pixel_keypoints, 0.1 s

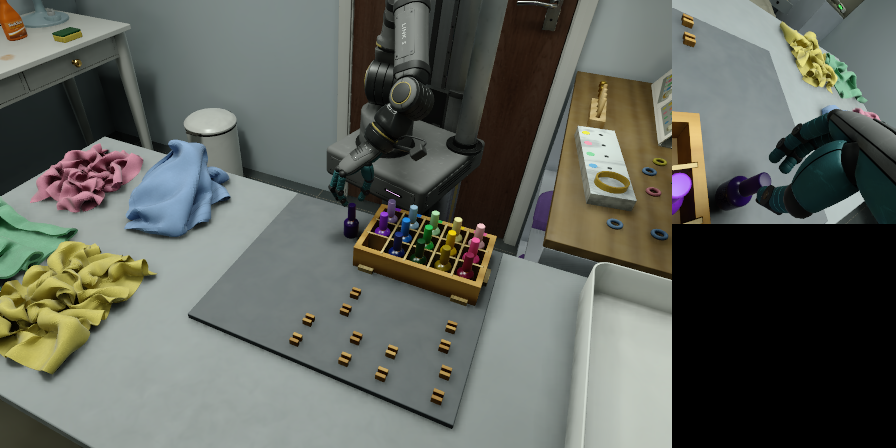R 33 -52 930, -1 77 63, -97 16 -21, 22, tips 12 22 105, 20 57 105, 6 57 105. Base. Camera 1439, 1 -77 -64

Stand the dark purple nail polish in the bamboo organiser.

R518392513523469511507473514t500505500i500496500m500495500 B500500500
